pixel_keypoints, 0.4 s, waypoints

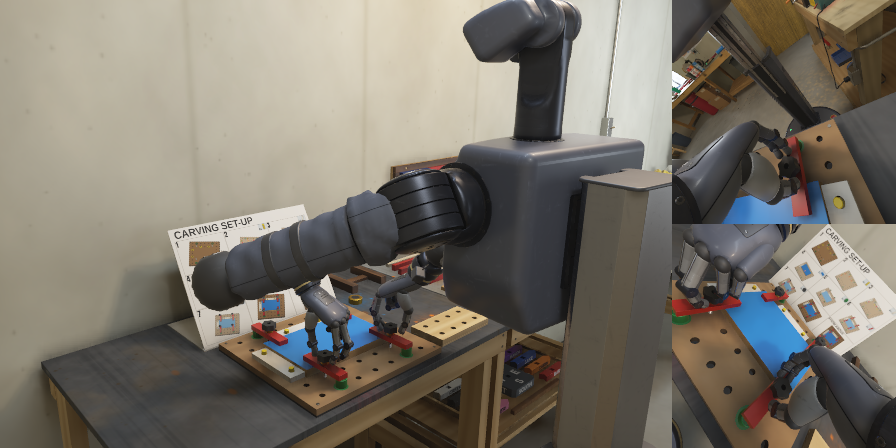R 128 236 1314, 0 96 26, -90 -11 43, 34, tips 17 22 124, 23 71 126, 6 71 125, -11 43 56, -22 42 51. L -21 270 1186, -1 96 26, -83 -15 53, 35, tips 16 -21 125, 24 -70 126, 6 -72 125, -10 -43 56, -22 -42 51. Base. Camera 628, 0 -96 -26

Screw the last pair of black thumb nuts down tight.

R556577500565647517542653483t500499500i500500500m500500500r500500500l501499500 L488612500474694481503689519t499499500i500497500m500500500r500502507l501502506 B500500500
